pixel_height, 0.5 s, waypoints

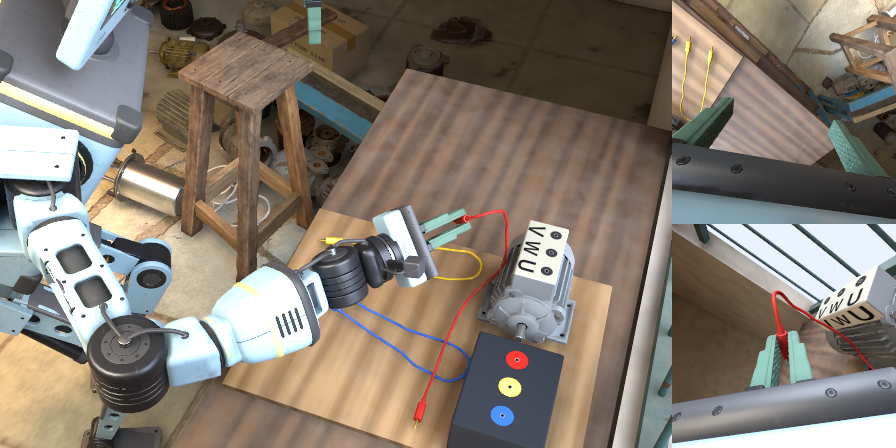R 182 866 847, 86 -2 51, 38 70 -61, 11. L -44 751 1229, 0 100 0, -10 0 99, 110. Base. Camera 1096, 0 72 70, 100 0 0

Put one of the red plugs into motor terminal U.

R465222228481529501489 L311017345 B500500500
